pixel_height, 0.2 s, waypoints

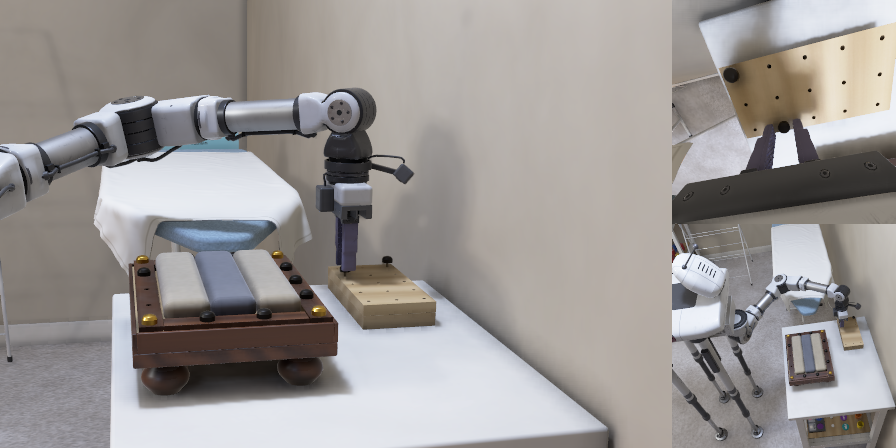R 22 323 1288, 0 100 0, 24 0 -97, 26. Base. Camera 384, 0 20 98, 100 -2 0

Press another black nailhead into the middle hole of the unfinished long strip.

R345261057500500500500
